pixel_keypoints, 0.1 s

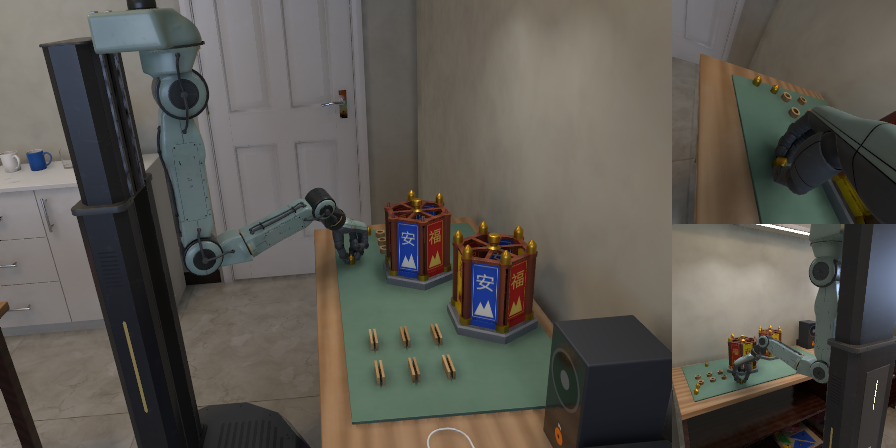R 44 101 1699, 10 90 42, 65 -38 66, 13, tips 20 41 147, 30 73 149, 8 74 149, -13 49 77. Base. Camera 774, -7 -92 -38

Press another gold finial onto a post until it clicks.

R510495500511548503515545497t501517494i499491498m500491497r500500497 B500500500
